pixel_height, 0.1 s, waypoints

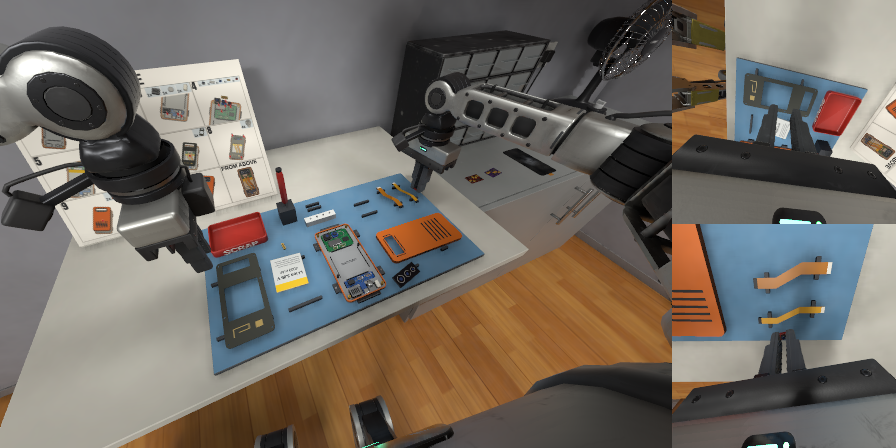R 202 374 472, 0 100 0, -59 0 80, 8. L -183 270 191, 0 100 0, -40 0 92, 19. Base. Head -15 47. Camera 410, 0 74 68, 100 0 0

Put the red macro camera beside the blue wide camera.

R392192058500501500498 L200254140500499500500 B500500500 E499500
